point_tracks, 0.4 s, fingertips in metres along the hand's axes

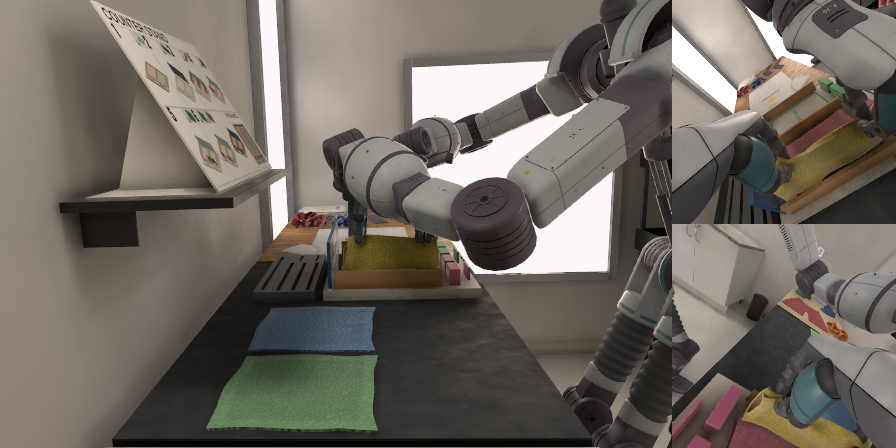R 223 29 1329, 4 98 17, -7 17 -98, 2, tips 22 41 152, 30 65 153, 6 60 154. L 57 31 1344, 3 98 19, -7 19 -98, 0, tips 23 -54 151, 30 -78 153, 5 -71 155. Base. Camera 434, -4 -98 -18
0: (423.8, 186.7, 1.308)
1: (423.8, 233.8, 1.339)
2: (424.7, 235.5, 1.318)
3 thumb: (0.022, 0.041, 0.152)
4 index: (0.030, 0.065, 0.153)
5 middle: (0.006, 0.060, 0.154)
10: (356.7, 188.2, 1.321)
11: (357.5, 236.3, 1.334)
12: (357.8, 234.6, 1.354)
13 thumb: (0.023, -0.054, 0.151)
14 index: (0.030, -0.078, 0.153)
15 middle: (0.005, -0.071, 0.155)
base: (0.000, 0.000, 0.000)

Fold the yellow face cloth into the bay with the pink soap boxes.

0: (423.4, 190.0, 1.320)
1: (423.4, 236.7, 1.350)
2: (424.2, 238.3, 1.331)
3 thumb: (0.023, 0.053, 0.149)
4 index: (0.029, 0.059, 0.151)
5 middle: (0.006, 0.055, 0.151)
10: (356.7, 191.2, 1.331)
11: (357.5, 238.9, 1.344)
12: (357.7, 237.2, 1.363)
13 thumb: (0.023, -0.064, 0.147)
14 index: (0.030, -0.074, 0.152)
15 middle: (0.006, -0.064, 0.152)
